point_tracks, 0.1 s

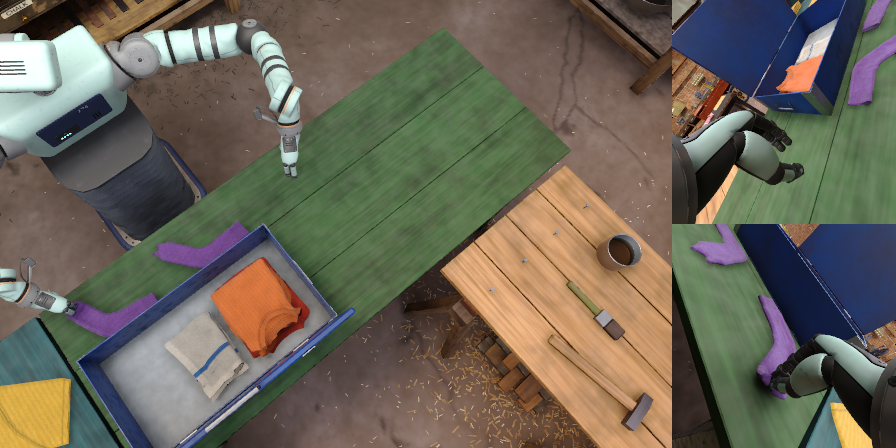R -726 230 1417, 6 35 94, 91 36 -19, 0, tips 12 32 105, 17 41 105, 3 39 106. L -125 -157 1392, -2 31 95, -14 -94 30, 28, tips 13 -19 104, 18 -60 106, 4 -60 106. Base. Camera 1470, 2 -31 -95
0: (45.6, 297.6, 1.305)
1: (68.3, 305.3, 1.419)
2: (74.2, 308.1, 1.415)
3: (0.012, 0.032, 0.105)
4: (0.017, 0.041, 0.105)
5: (0.003, 0.039, 0.106)
10: (285.6, 144.8, 1.278)
11: (287.8, 156.8, 1.400)
12: (289.8, 173.0, 1.385)
13: (0.013, -0.019, 0.104)
14: (0.018, -0.060, 0.106)
15: (0.004, -0.060, 0.106)
base: (0.000, 0.000, 0.000)

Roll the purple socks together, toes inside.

0: (43.8, 297.0, 1.288)
1: (67.0, 304.8, 1.403)
2: (72.9, 307.6, 1.399)
3: (0.016, 0.055, 0.094)
4: (0.016, 0.026, 0.098)
5: (0.004, 0.032, 0.101)
10: (285.6, 144.9, 1.278)
11: (287.8, 156.8, 1.400)
12: (289.8, 173.1, 1.385)
14: (0.017, -0.060, 0.106)
